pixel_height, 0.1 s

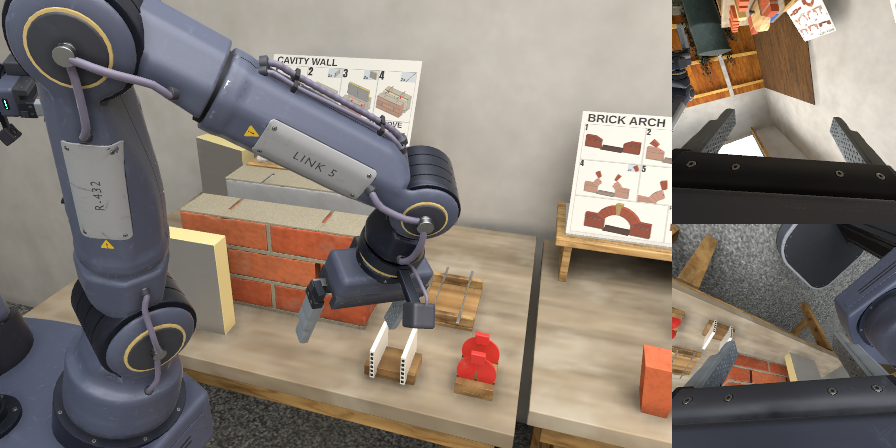R 9 416 570, -30 90 31, -90 -16 -41, 110. L -379 196 885, 99 7 9, -6 -27 96, 110. Base. Camera 766, -1 44 90, 100 2 0

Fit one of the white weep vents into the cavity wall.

R364357314470468491500 L091086571
